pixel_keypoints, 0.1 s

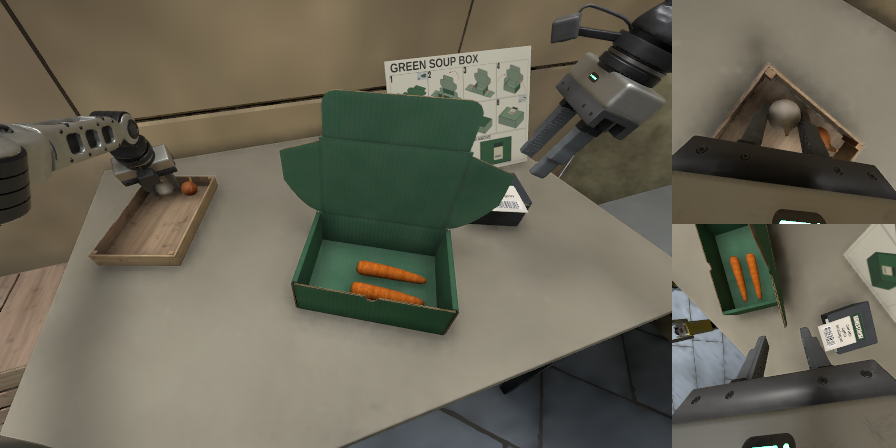R 288 -95 412, -31 62 73, 20 -71 68, 45. L -428 -90 722, -9 41 91, 90 -35 25, 40. Base. Head 11 46. Camera 480, 0 -70 -72

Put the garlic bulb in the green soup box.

L301394486339435487316445490 B500500500 E500499
